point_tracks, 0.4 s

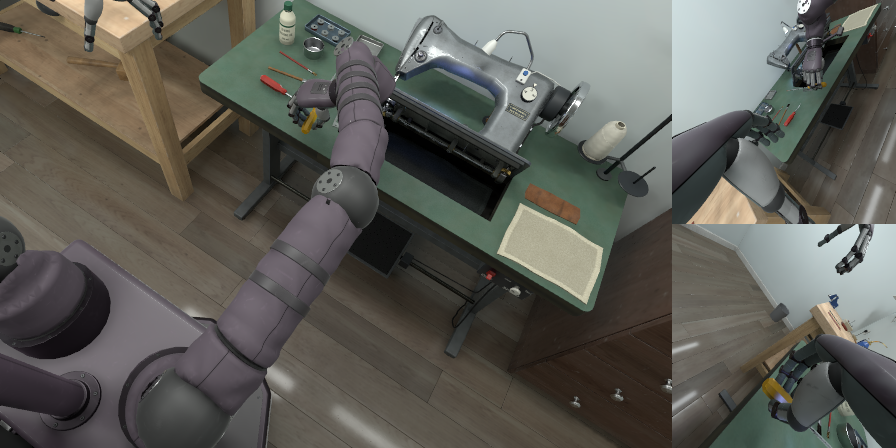R -72 -254 1060, -19 27 94, -94 -33 -9, 16, tips 14 24 140, 21 56 140, 3 55 140, -13 52 136, -27 53 121. L -434 -377 856, -14 48 87, -87 37 -34, 114, tips 15 25 137, 21 -109 140, 4 -110 141, -13 -110 136, -28 -109 119. Camera 1646, 14 -48 -87
0: (313.1, 95.8, 0.947)
1: (313.2, 125.0, 1.061)
2: (299.8, 119.9, 1.058)
3: (0.014, 0.024, 0.140)
4: (0.021, 0.056, 0.140)
5: (0.003, 0.055, 0.140)
6: (-0.013, 0.052, 0.136)
7: (-0.027, 0.053, 0.121)
10: (102.2, -19.2, 0.752)
11: (87.3, 45.7, 0.833)
12: (155.7, 31.3, 0.879)
13: (0.015, 0.025, 0.137)
14: (0.021, -0.109, 0.140)
15: (0.004, -0.110, 0.141)
16: (-0.013, -0.110, 0.136)
17: (-0.028, -0.109, 0.119)

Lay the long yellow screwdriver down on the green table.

0: (316.1, 105.7, 1.002)
1: (316.1, 131.0, 1.117)
2: (308.4, 128.6, 1.116)
3: (0.015, 0.057, 0.128)
4: (0.020, 0.041, 0.134)
5: (0.005, 0.044, 0.135)
6: (-0.013, 0.049, 0.134)
7: (-0.027, 0.054, 0.121)
10: (102.2, -19.2, 0.752)
11: (87.3, 45.7, 0.833)
12: (155.6, 31.4, 0.879)
13: (0.015, 0.025, 0.138)
14: (0.021, -0.110, 0.140)
17: (-0.028, -0.111, 0.118)
